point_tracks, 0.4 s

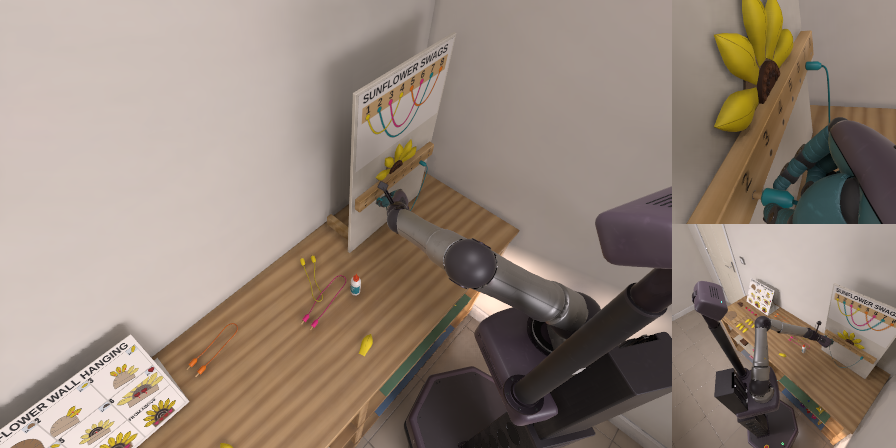R 156 -80 1358, -49 3 87, 72 -55 42, 3, tips 15 34 124, 16 60 126, 6 43 68, -10 41 61, -22 41 55. Base. Camera 2096, -1 -62 -79
0: (403.5, 196.4, 1.253)
1: (378.7, 201.2, 1.353)
2: (383.2, 197.7, 1.363)
3: (0.015, 0.034, 0.124)
4: (0.016, 0.060, 0.126)
5: (0.006, 0.043, 0.068)
6: (-0.010, 0.041, 0.061)
7: (-0.022, 0.041, 0.055)
base: (0.000, 0.000, 0.000)

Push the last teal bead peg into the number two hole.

0: (400.3, 195.9, 1.256)
1: (376.1, 200.5, 1.357)
2: (380.0, 197.4, 1.365)
3: (0.021, 0.067, 0.109)
4: (0.022, 0.027, 0.110)
5: (0.006, 0.043, 0.065)
6: (-0.010, 0.042, 0.058)
7: (-0.022, 0.042, 0.053)
